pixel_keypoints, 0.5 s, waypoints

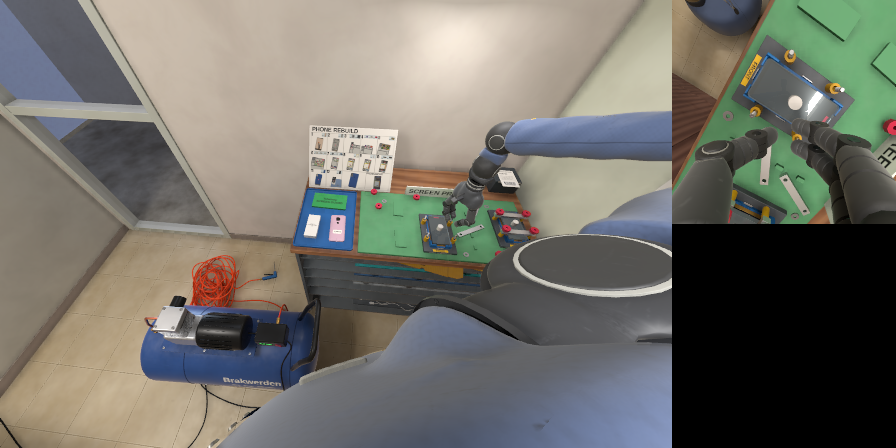R 470 -20 983, 1 61 79, -41 -72 56, 16, tips 0 -19 177, 15 19 178, -15 20 178. Base. Head -28 52. Camera 879, 0 -61 -79

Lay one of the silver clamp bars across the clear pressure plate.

R654458520642492523638486513t500513496i500490497m500489497 B500500500 E500500
